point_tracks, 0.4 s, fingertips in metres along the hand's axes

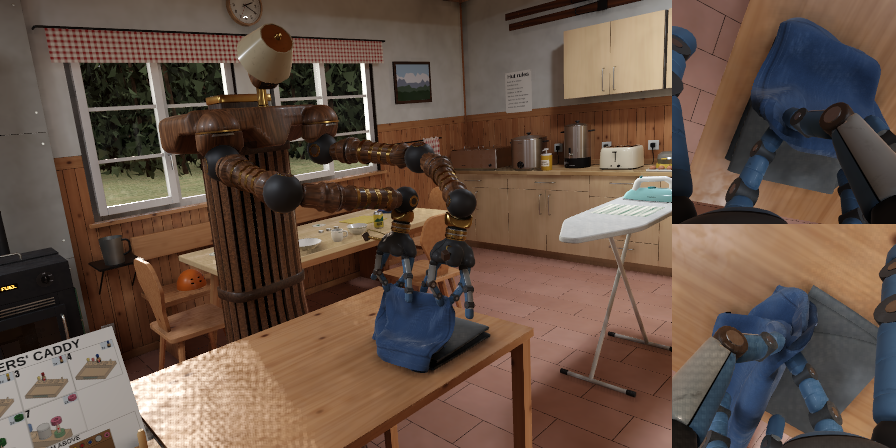R 174 201 1548, -15 98 10, 92 10 37, 2, tips 0 -12 177, 126 0 173, 0 10 176, -115 0 177. L 310 220 1388, -14 99 10, -92 -10 -37, 3, tips 0 12 178, 115 0 177, -1 -11 176, -116 0 177. Base. Camera 1481, -10 -98 -20
0: (395.9, 249.3, 1.536)
1: (386.7, 286.0, 1.544)
2: (392.8, 286.4, 1.553)
3 thumb: (0.000, -0.012, 0.177)
4 index: (0.126, 0.000, 0.173)
5 middle: (0.000, 0.010, 0.176)
6 ring: (-0.115, 0.000, 0.177)
10: (450.7, 258.9, 1.377)
11: (440.4, 299.9, 1.384)
12: (447.2, 300.2, 1.393)
13 thumb: (0.000, 0.012, 0.178)
14 index: (0.115, 0.000, 0.177)
15 middle: (-0.001, -0.011, 0.176)
16 ring: (-0.116, 0.000, 0.177)
base: (0.000, 0.000, 0.000)

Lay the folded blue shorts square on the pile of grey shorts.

0: (405.4, 255.0, 1.564)
1: (394.6, 290.6, 1.570)
2: (400.0, 291.3, 1.577)
3 thumb: (0.000, 0.016, 0.156)
4 index: (0.129, 0.000, 0.171)
5 middle: (0.000, -0.028, 0.143)
10: (460.5, 264.9, 1.404)
11: (448.6, 304.7, 1.409)
12: (454.3, 305.3, 1.417)
13 thumb: (0.000, -0.017, 0.156)
14 index: (0.116, 0.000, 0.177)
15 middle: (0.000, 0.028, 0.143)
16 ring: (-0.117, 0.000, 0.177)
